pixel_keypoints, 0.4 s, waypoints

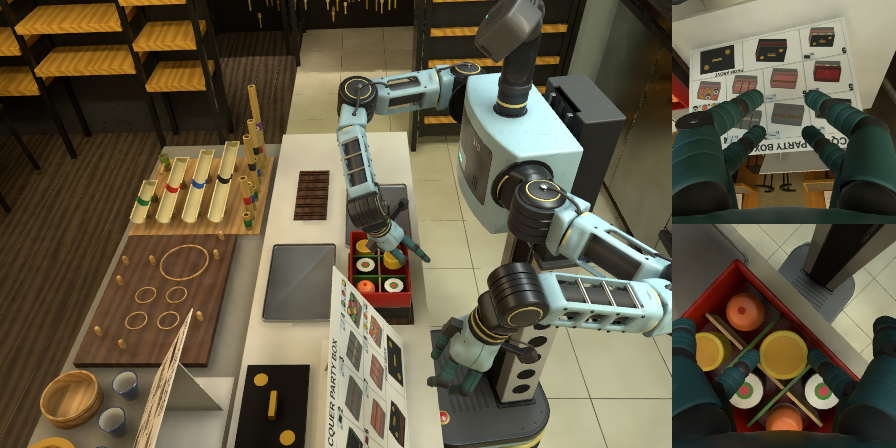R 150 62 1338, 39 42 82, 69 47 -56, 112, tips 18 -79 125, 19 80 124, -19 29 132, -19 -31 132. L 177 236 878, -29 64 71, -24 67 -70, 34, tips 19 25 131, 19 -25 131, -19 -25 131, -19 25 131. Base. Camera 1898, -5 -73 -68

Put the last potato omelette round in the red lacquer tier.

R544511506540522505579561505t500501500i500499500m500495499r500505499 L643661500606740498610694502t500500500i500500500m500500500r500500500 B500500500
